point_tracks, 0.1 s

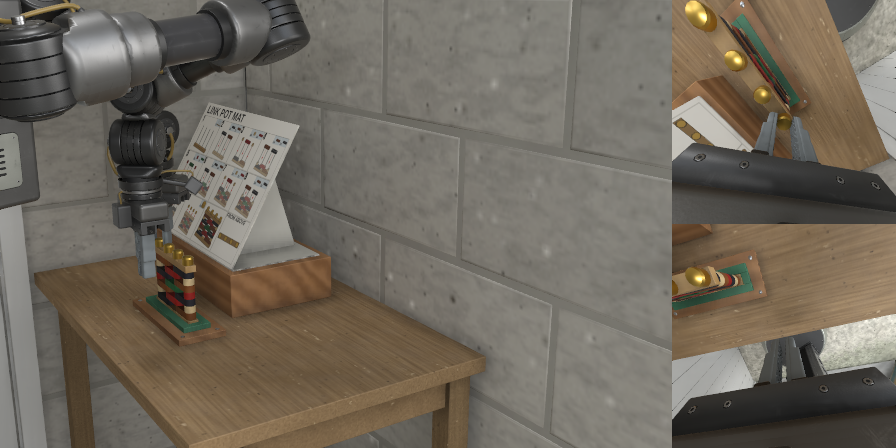R -307 73 1364, 1 96 26, 54 22 -82, 7. L -334 26 1595, 1 97 26, -96 -6 26, 20. Camera 589, -1 -96 -26
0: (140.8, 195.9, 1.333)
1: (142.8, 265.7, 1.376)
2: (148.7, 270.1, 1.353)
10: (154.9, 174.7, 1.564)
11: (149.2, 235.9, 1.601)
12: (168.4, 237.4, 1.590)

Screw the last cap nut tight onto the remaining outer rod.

0: (140.9, 196.1, 1.333)
1: (142.8, 265.8, 1.376)
2: (149.0, 270.4, 1.353)
10: (154.9, 174.7, 1.564)
11: (145.6, 235.7, 1.603)
12: (172.1, 237.7, 1.588)
